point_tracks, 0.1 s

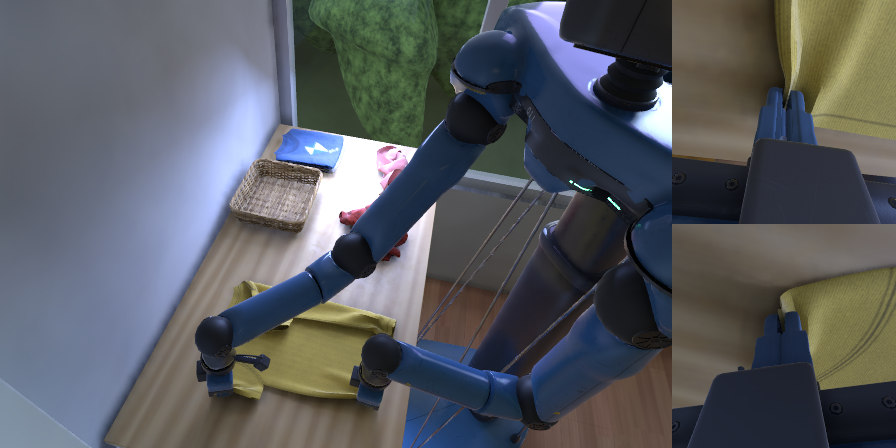R -251 367 1002, -11 70 71, -19 -71 67, 4. L 71 390 1009, -6 65 76, 28 -72 64, 5. Base. Camera 1036, 3 -66 -75
0: (218.5, 362.1, 0.918)
1: (222.3, 393.3, 0.994)
2: (222.1, 382.8, 1.011)
10: (373.4, 376.0, 0.918)
11: (368.0, 391.8, 1.017)
12: (365.4, 402.6, 1.001)
base: (0.000, 0.000, 0.000)

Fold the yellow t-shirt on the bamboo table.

0: (223.5, 347.5, 0.915)
1: (224.0, 381.4, 0.988)
2: (224.5, 372.9, 1.003)
10: (377.7, 371.6, 0.914)
11: (369.6, 387.4, 1.013)
12: (366.9, 398.8, 0.996)
